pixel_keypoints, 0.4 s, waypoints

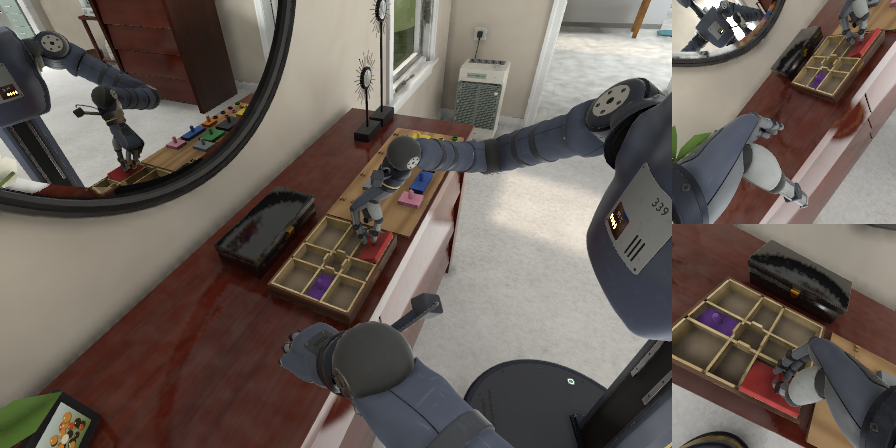R 84 31 907, 18 93 33, -84 -4 55, 4, tips 18 38 124, 25 58 127, 6 55 125, -10 43 56, -22 42 51. L -6 217 533, 9 76 65, 64 46 -62, 96, tips 15 12 123, 21 -106 124, 4 -106 125, -13 -107 122, -28 -104 102. Base. Camera 1461, -9 -75 -65

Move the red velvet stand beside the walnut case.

R527449504537520507531519502t500501499i500500500m500500499r500500500l500500500 L486652501 B500500500
